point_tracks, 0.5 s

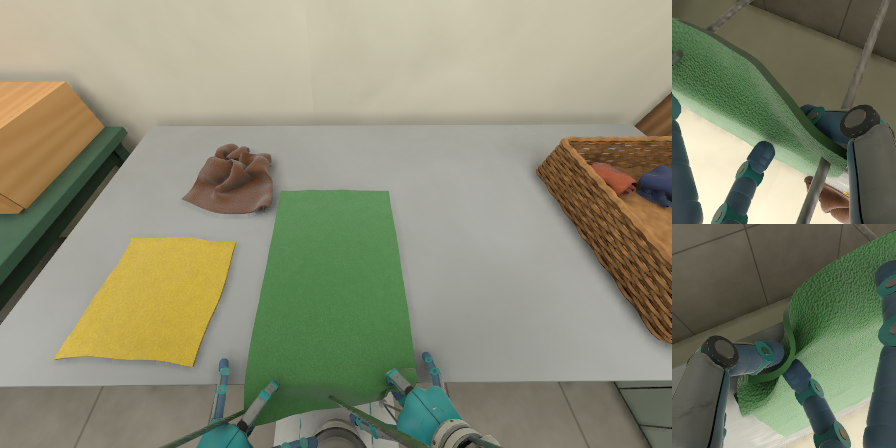R 95 267 395, -29 10 95, -45 -89 -4, 4, tips 0 -10 120, 76 0 122, 0 7 120, -76 0 122. L -110 282 392, 37 -18 91, -41 85 33, 25, tips 0 20 123, 94 0 110, 0 -18 123, -93 0 112. Base. Head 0 54. Camera 485, 0 -58 -81
0: (446.0, 440.1, 0.281)
1: (395.6, 391.0, 0.395)
2: (389.4, 378.6, 0.394)
3: (0.000, -0.010, 0.120)
4: (0.076, 0.000, 0.122)
5: (0.000, 0.007, 0.120)
6: (-0.076, 0.000, 0.122)
10: (204.5, 480.4, 0.282)
11: (263.5, 403.4, 0.399)
12: (272.3, 386.7, 0.384)
13: (0.000, 0.020, 0.123)
14: (0.094, 0.000, 0.110)
15: (0.000, -0.018, 0.123)
16: (-0.093, 0.000, 0.112)
base: (0.000, 0.000, 0.000)
head: (-0.001, 0.950)

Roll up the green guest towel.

0: (445.0, 435.8, 0.283)
1: (394.6, 386.7, 0.398)
2: (389.3, 376.3, 0.397)
3: (0.000, 0.009, 0.108)
5: (0.000, -0.019, 0.099)
6: (-0.075, 0.000, 0.122)
10: (203.0, 484.2, 0.275)
11: (263.5, 405.6, 0.391)
12: (268.9, 393.4, 0.384)
13: (0.000, 0.012, 0.123)
14: (0.096, 0.000, 0.108)
15: (0.000, -0.010, 0.122)
16: (-0.096, 0.000, 0.108)
